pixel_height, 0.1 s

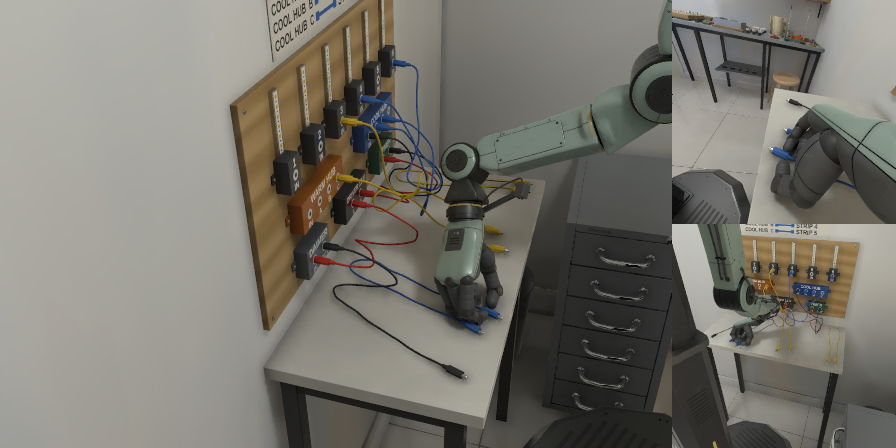R 212 782 933, 34 91 -22, -59 3 -81, 7, tips 22 38 128, 24 74 130, 8 53 90, -14 49 79. Base. Camera 780, -3 53 85, 100 6 0

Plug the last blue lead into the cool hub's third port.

R487314000501500500495t501505498i501496498m500500498r500500498 B500500500
